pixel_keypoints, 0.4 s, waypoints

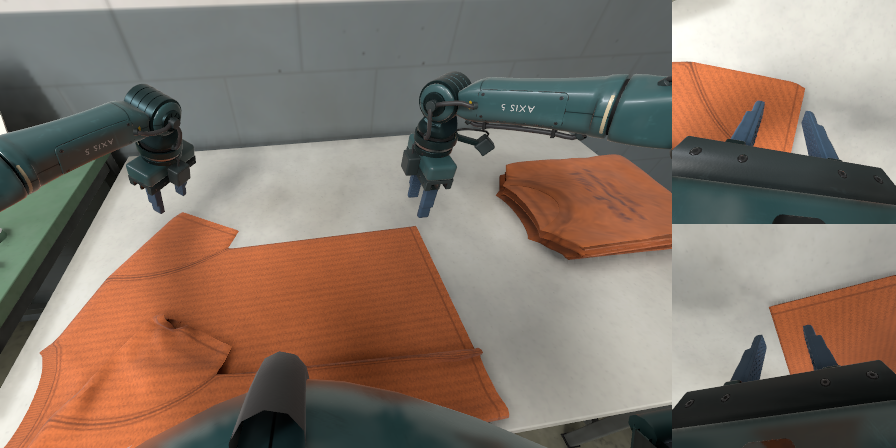R 163 -45 621, -1 70 71, 15 71 -69, 49. L -339 -53 640, -29 58 76, 41 -65 64, 50. Base. Head -9 46. Camera 1314, 0 -70 -72

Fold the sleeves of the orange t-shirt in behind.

R588425573570477561581512566 L338431572 B500500500 E500501
